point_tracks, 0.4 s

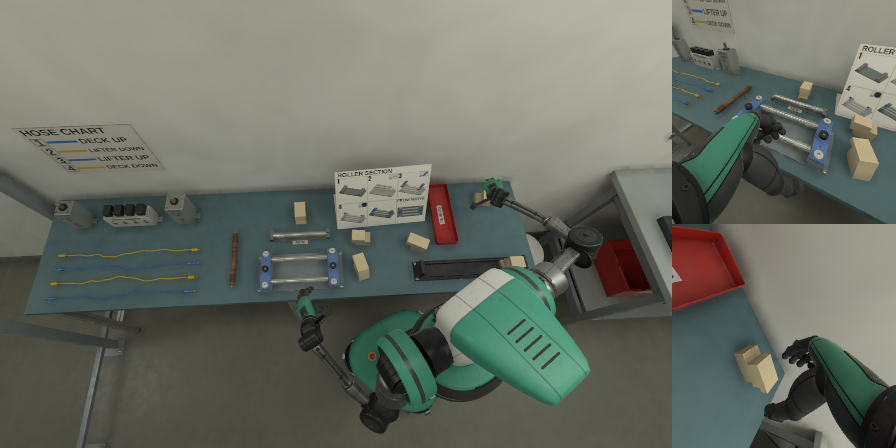R 705 -129 1570, 49 31 81, -20 -87 45, 76, tips 15 1 124, 21 92 126, 4 92 125, -12 93 121, -28 94 108. L -65 283 1319, 42 -7 90, 72 64 -29, 76, tips 15 -1 125, 21 -92 126, 4 -93 125, -12 -93 122, -28 -94 107. Base. Camera 1511, 1 -41 -91
0: (486.9, 184.1, 1.472)
1: (494.7, 203.6, 1.549)
2: (486.3, 186.0, 1.592)
3: (0.015, 0.001, 0.124)
4: (0.021, 0.092, 0.126)
5: (0.004, 0.092, 0.125)
6: (-0.012, 0.093, 0.121)
7: (-0.028, 0.094, 0.108)
10: (301.8, 306.4, 1.211)
11: (326.9, 306.2, 1.305)
12: (309.1, 288.6, 1.333)
13: (0.015, -0.001, 0.125)
14: (0.021, -0.092, 0.126)
15: (0.004, -0.093, 0.125)
16: (-0.012, -0.093, 0.122)
17: (-0.028, -0.094, 0.107)
base: (0.000, 0.000, 0.000)

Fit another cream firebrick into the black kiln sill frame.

0: (479.4, 175.6, 1.497)
1: (488.0, 197.8, 1.560)
2: (486.5, 179.8, 1.601)
4: (0.021, 0.093, 0.126)
7: (-0.028, 0.093, 0.107)
10: (301.8, 306.4, 1.211)
11: (326.9, 306.2, 1.306)
12: (309.1, 288.6, 1.333)
13: (0.015, -0.002, 0.125)
14: (0.021, -0.093, 0.126)
17: (-0.028, -0.094, 0.108)
